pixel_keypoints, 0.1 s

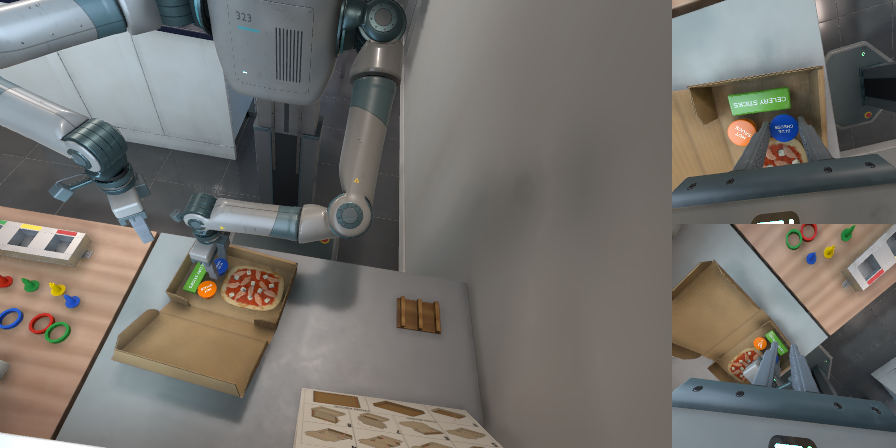R -435 19 798, -12 58 80, -52 -72 45, 22. L -340 122 1014, -12 58 80, 23 -77 59, 50. Base. Camera 1757, 12 -59 -80

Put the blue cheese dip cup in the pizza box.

R291460500 L376528500387549498378575503 B500500500
